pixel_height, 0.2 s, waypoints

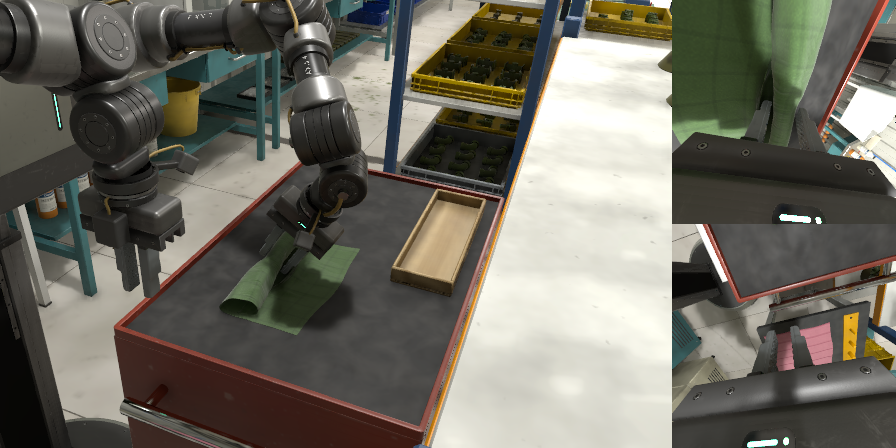R -215 453 610, 1 100 0, 92 -1 -39, 20. L -68 568 853, -48 85 21, -79 -52 33, 36. Base. Camera 596, 3 51 86, 100 -5 0

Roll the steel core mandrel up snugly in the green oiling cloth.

R140281143500501500500 L276257026468500423514 B500500500
